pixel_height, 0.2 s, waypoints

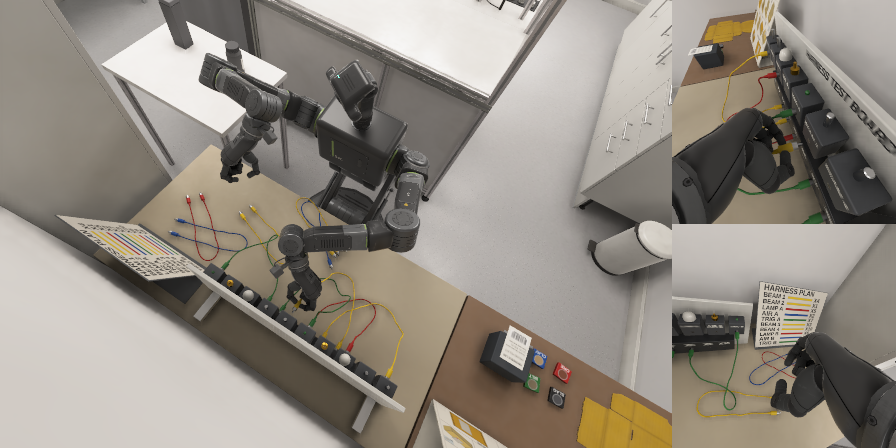R -197 783 514, 11 96 -25, -91 0 -41, 13, tips 17 27 106, 17 66 108, 6 44 74, -10 40 66, -21 39 59. L -27 964 195, -33 86 -40, -86 -10 49, 1, tips 18 -35 106, 19 -57 108, 7 -45 63, -10 -42 56, -22 -41 51. Base. Camera 1105, 8 89 44, 100 -9 0

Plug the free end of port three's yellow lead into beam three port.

R243179322500500500499t500500500i500501500m500500500r500500500l500500500 L295308141500501499499t503482489i504519487m500500500r500500500l500500500 B500499500
